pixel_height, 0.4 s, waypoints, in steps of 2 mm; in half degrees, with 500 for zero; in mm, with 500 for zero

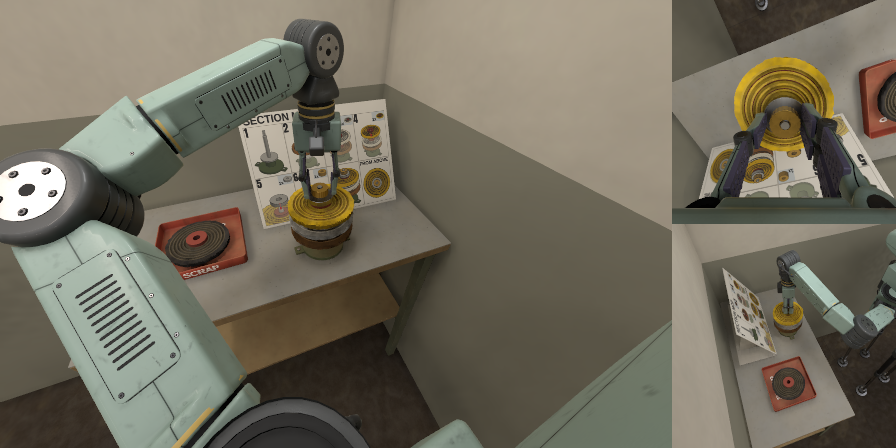R -34 308 450, 0 100 0, -100 0 -3, 44. Camera 1315, 0 68 73, 100 0 0

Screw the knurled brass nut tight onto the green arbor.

R319185504500395500500
